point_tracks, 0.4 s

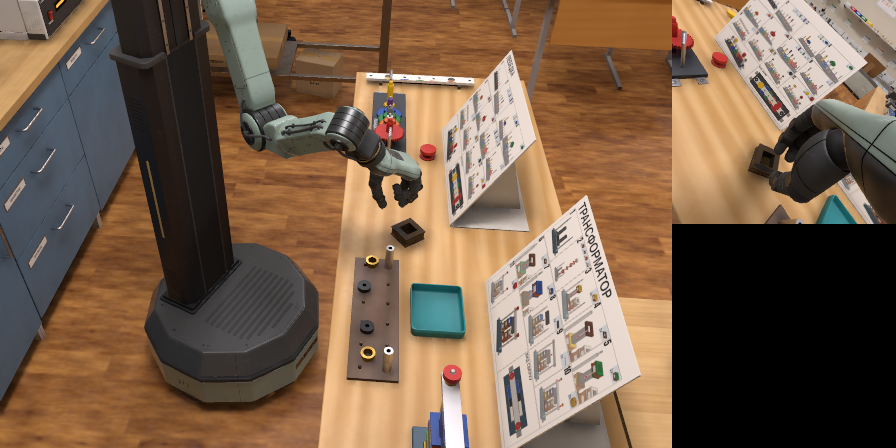R 125 -55 1466, -2 74 67, 93 -24 29, 24, tips 19 35 148, 30 78 150, 8 78 149, -13 48 79. Base. Camera 1053, 2 -75 -66
0: (395.0, 155.1, 1.385)
1: (381.8, 200.7, 1.459)
2: (399.6, 196.3, 1.472)
3: (0.019, 0.035, 0.148)
4: (0.030, 0.078, 0.150)
5: (0.008, 0.078, 0.149)
6: (-0.013, 0.048, 0.079)
base: (0.000, 0.000, 0.000)

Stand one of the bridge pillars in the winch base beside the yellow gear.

0: (394.5, 185.7, 1.333)
1: (380.9, 231.7, 1.406)
2: (399.4, 226.9, 1.419)
4: (0.030, 0.079, 0.150)
base: (0.000, 0.000, -0.001)
